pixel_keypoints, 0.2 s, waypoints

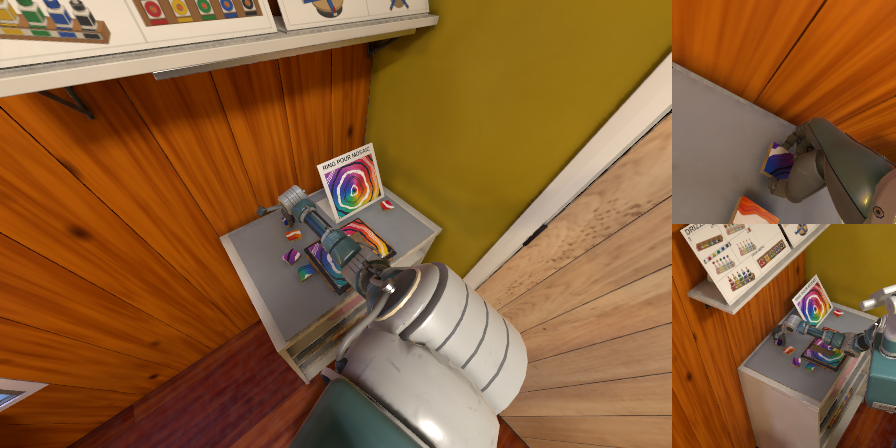R -190 -18 902, 0 64 77, -41 -70 58, 27, tips 15 17 124, 15 75 125, 6 43 72, -10 40 65, -21 39 59. Base. Head -53 49. Camera 1557, 0 -65 -76

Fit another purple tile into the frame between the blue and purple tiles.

R447456490453494496451486487t501510499i500492499m500500497r500500497l501500497 B500500500 E500499
